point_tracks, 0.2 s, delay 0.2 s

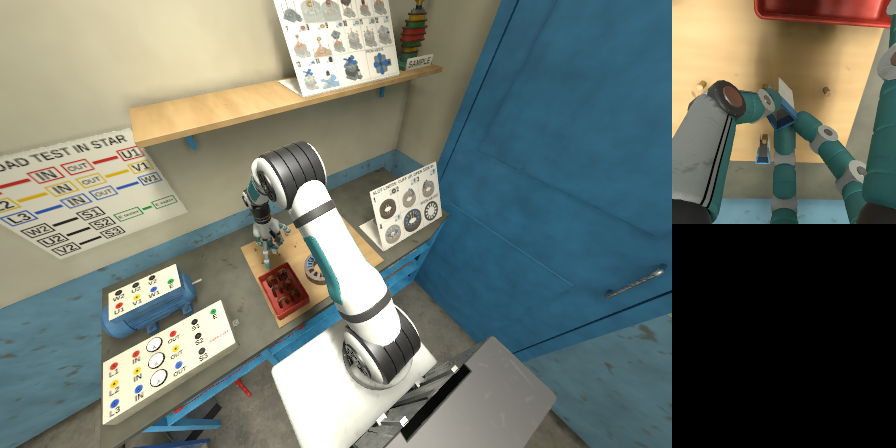R -265 90 933, 2 72 70, -96 -18 21, 15, tips 0 -17 147, 99 -33 140, 8 13 147, -8 12 146, -95 -31 142. Base. Camera 885, 0 -66 -75
0: (264.3, 223.9, 0.849)
1: (275.1, 245.3, 0.929)
2: (267.5, 243.7, 0.936)
3: (0.000, -0.017, 0.147)
4: (0.099, -0.033, 0.140)
5: (0.008, 0.013, 0.147)
6: (-0.008, 0.012, 0.146)
7: (-0.095, -0.031, 0.142)
base: (0.000, 0.000, 0.000)

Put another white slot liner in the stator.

0: (283.3, 232.8, 0.823)
1: (294.1, 252.8, 0.905)
2: (289.2, 254.2, 0.902)
3: (0.000, -0.005, 0.140)
4: (0.095, -0.031, 0.143)
5: (0.004, 0.001, 0.141)
6: (-0.006, 0.005, 0.142)
7: (-0.089, -0.029, 0.145)
